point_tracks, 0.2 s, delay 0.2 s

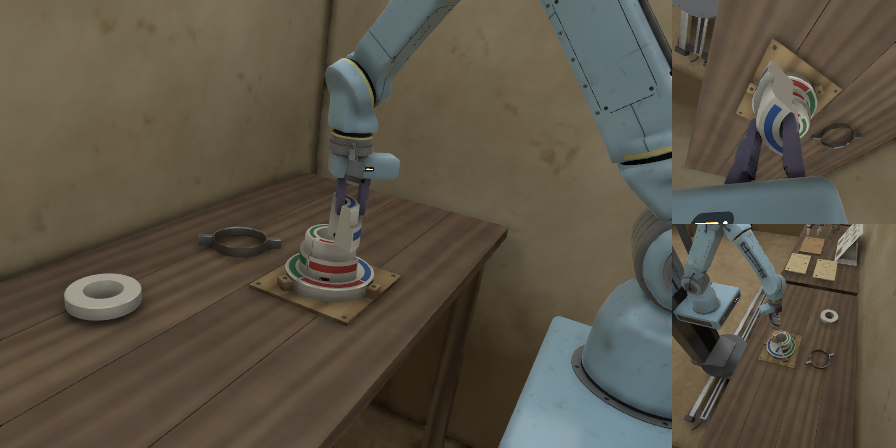R 12 -27 877, -11 93 36, -96 0 -29, 23. Base. Camera 1238, 10 -93 -37
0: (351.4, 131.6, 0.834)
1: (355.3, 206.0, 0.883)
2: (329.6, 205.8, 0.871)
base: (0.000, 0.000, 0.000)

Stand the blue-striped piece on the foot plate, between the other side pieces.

0: (375.9, 125.1, 0.937)
1: (372.2, 191.7, 0.985)
2: (361.8, 192.0, 0.976)
